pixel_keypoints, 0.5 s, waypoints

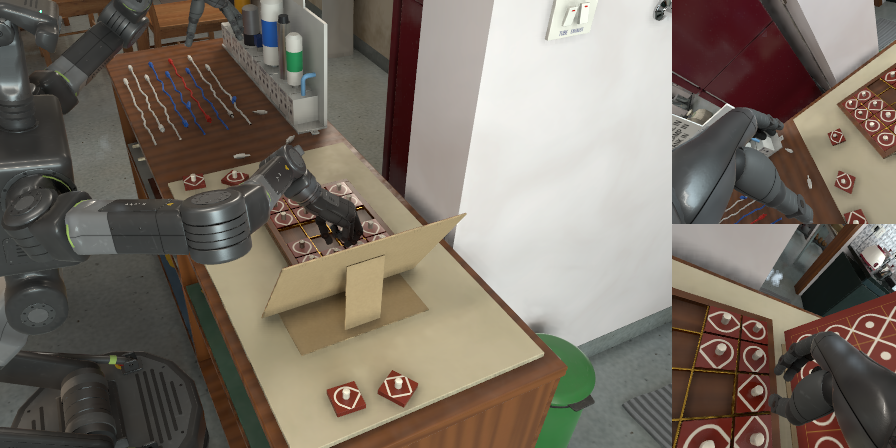R 5 32 1315, 2 78 63, 100 -1 -3, 23, tips 15 28 124, 24 66 125, 6 66 126, -10 41 65, -21 39 59. L -277 -423 1378, -1 79 61, -91 24 -33, 96, tips 15 12 123, 21 -106 124, 4 -106 125, -13 -107 122, -28 -104 102. Base. Camera 926, 1 -79 -61

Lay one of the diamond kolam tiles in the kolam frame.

R532423328518502339537498348t500500500i500500500m500500500r500499501l500500500 L372144499 B500500500
